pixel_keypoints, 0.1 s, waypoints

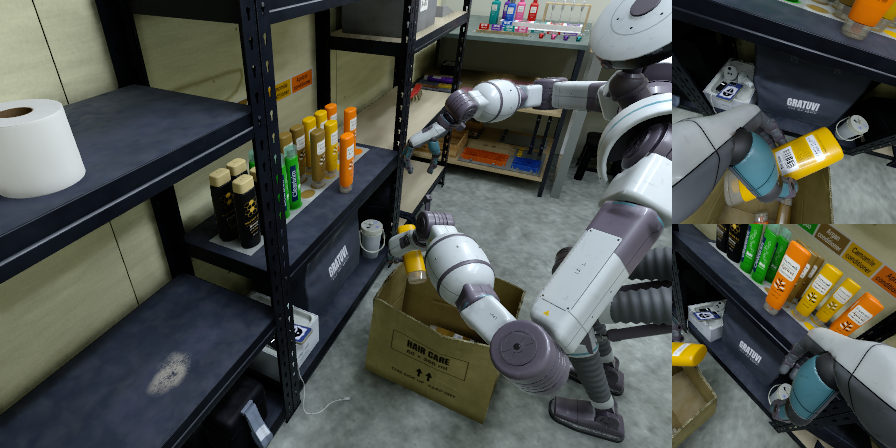R 302 -199 1553, 3 85 53, -98 -8 17, 48, tips 21 24 153, 30 92 155, 6 93 154. L 243 88 1414, 38 30 88, 91 -30 -29, 55, tips 21 -21 153, 30 -96 155, 5 -95 154. Base. Camera 1339, 0 -83 -55

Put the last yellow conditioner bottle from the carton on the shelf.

R584358478590409481568407475t500497500i500503500m500503500 L556509492577520491559526492t503471494i500518497m500510498 B500500500
